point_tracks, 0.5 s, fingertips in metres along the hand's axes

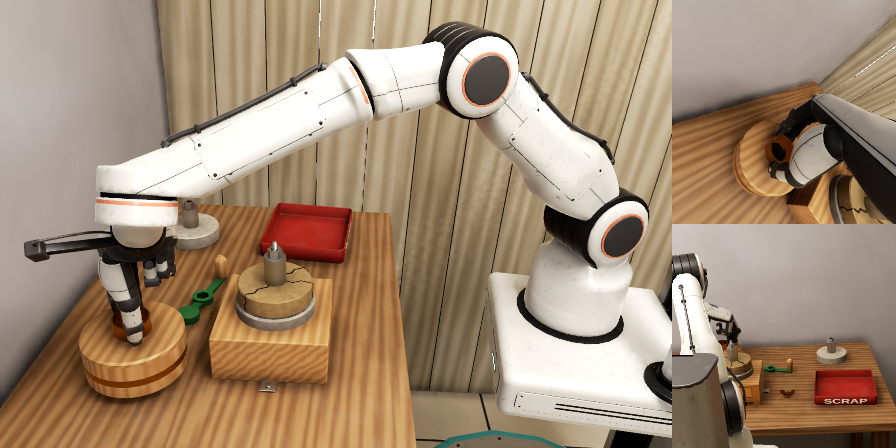R -306 141 857, -4 88 47, -43 -44 79, 47, tips 22 32 177, 34 100 178, 9 100 178, -14 61 80, -31 60 72. Base. Camera 641, 4 -88 -47
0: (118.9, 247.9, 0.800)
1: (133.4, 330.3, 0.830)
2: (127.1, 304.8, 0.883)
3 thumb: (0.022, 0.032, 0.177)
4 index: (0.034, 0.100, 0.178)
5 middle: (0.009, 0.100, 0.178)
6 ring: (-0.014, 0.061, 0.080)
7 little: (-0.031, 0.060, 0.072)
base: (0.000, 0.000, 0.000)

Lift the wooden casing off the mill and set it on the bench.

0: (121.1, 255.1, 0.808)
1: (133.9, 334.1, 0.842)
2: (128.9, 314.4, 0.883)
3 thumb: (0.025, 0.064, 0.169)
4 index: (0.032, 0.083, 0.174)
5 middle: (0.009, 0.086, 0.173)
6 ring: (-0.014, 0.061, 0.079)
